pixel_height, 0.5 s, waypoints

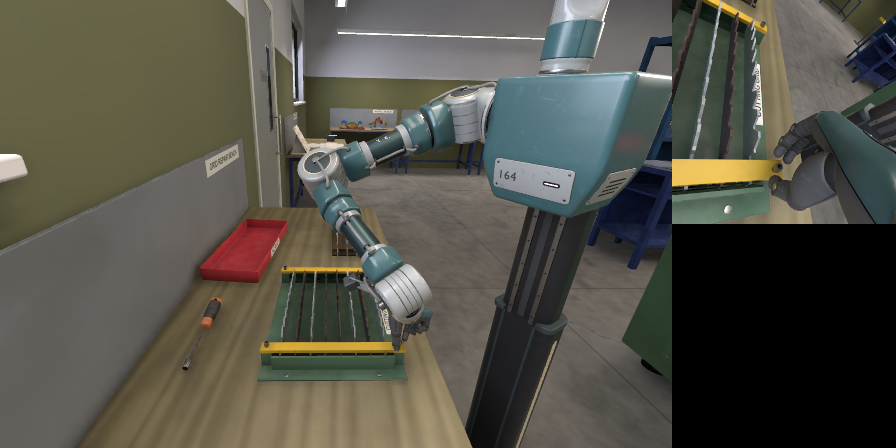R 149 490 533, -1 100 1, 46 0 89, 21, tips 14 29 124, 23 65 125, 7 65 126, -10 41 66, -21 39 59. Base. Camera 553, 1 38 93, 100 -2 0

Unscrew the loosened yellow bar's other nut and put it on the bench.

R398338063500491500492t501504501i500497501m500494500r500500500l500500500 B500500500
